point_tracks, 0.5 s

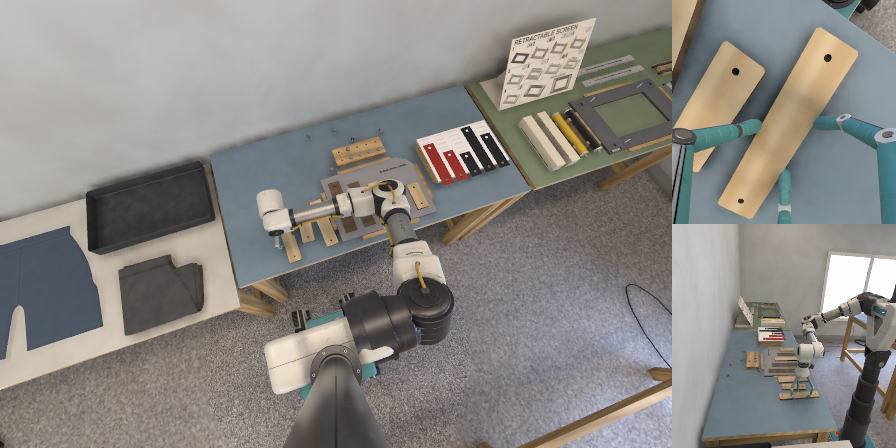R -206 41 1186, 0 36 93, -94 32 -13, 69, tips 0 -36 200, 37 22 199, -37 22 200. Base. Camera 1136, 0 -36 -93
0: (279.1, 222.5, 1.074)
1: (294.8, 229.6, 1.191)
2: (273.9, 236.8, 1.180)
3: (0.000, -0.036, 0.200)
4: (0.037, 0.022, 0.199)
5: (-0.037, 0.022, 0.200)
base: (0.000, 0.000, 0.000)

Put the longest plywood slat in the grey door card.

0: (290.1, 212.1, 1.046)
1: (303.3, 221.0, 1.163)
2: (285.5, 227.0, 1.153)
3: (0.000, -0.023, 0.198)
4: (0.033, 0.012, 0.198)
5: (-0.033, 0.012, 0.199)
